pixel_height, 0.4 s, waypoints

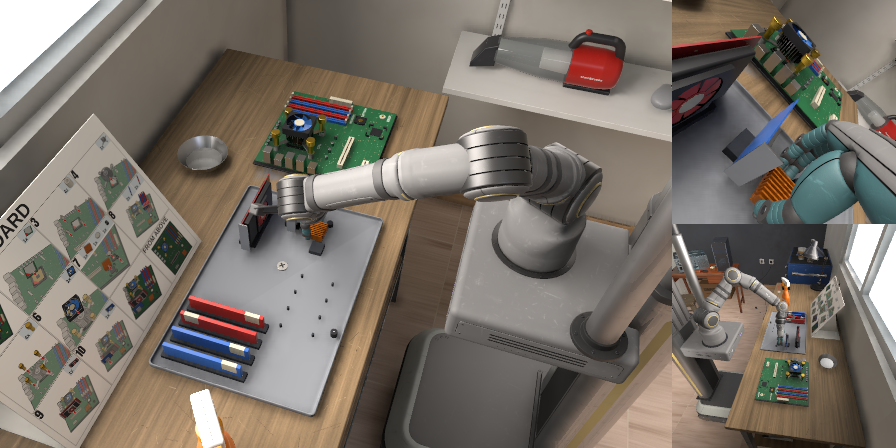R -15 905 774, 0 100 0, 30 0 95, 30, tips 13 17 104, 17 60 105, 3 60 105. Base. Camera 926, 2 76 65, 100 -3 0

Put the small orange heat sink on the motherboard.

R326189058500500500486t501513497i500491498m500494498 B500500500
